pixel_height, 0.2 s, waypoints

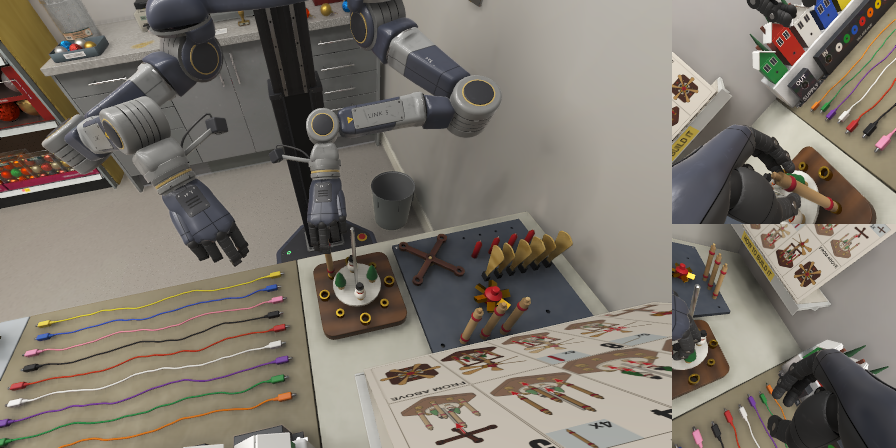R -223 440 335, 0 100 0, 66 0 -75, 17, tips 15 31 124, 24 63 126, 6 63 125, -10 40 66, -21 39 60. L -75 555 430, 4 99 -14, 7 13 99, 21, tips 15 -29 124, 24 -65 125, 6 -65 125, -10 -41 62, -22 -40 57. Base. Camera 708, -7 76 65, 100 9 0

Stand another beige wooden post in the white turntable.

R232248268500500500499t500500500i500500500m500500500r500500500l500500500 L324240153500500500501t500501500i500500500m499500500r500500502l500500501 B500500500
